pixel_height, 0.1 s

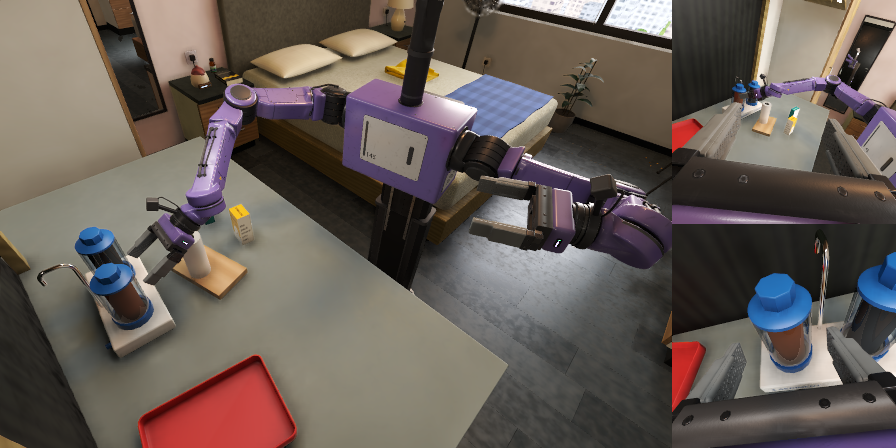R -423 650 519, -65 50 -57, -66 0 75, 94. L 251 357 426, -93 7 37, 37 -8 93, 94. Base. Camera 834, 3 69 72, 100 -4 0

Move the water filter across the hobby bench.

R134272172 L482204477 B500500500
